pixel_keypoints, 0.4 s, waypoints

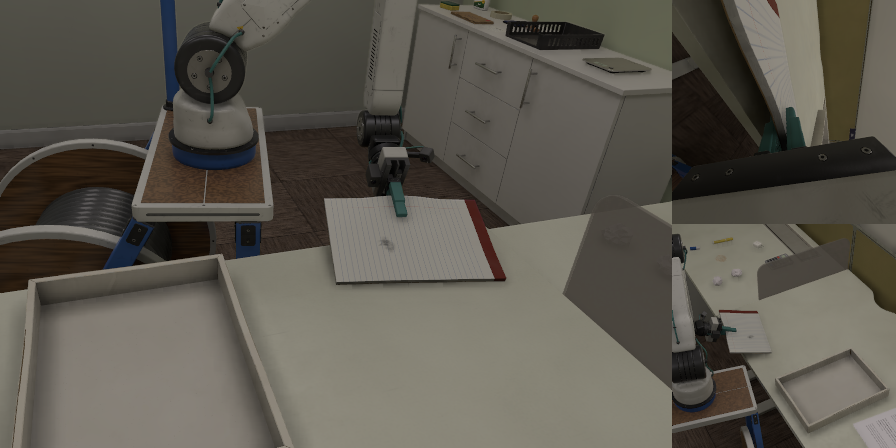R 120 -19 1079, 14 81 -57, 15 -58 -80, 8. Camera 574, 8 -86 -51

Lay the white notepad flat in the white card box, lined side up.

R544387371529468358530457361
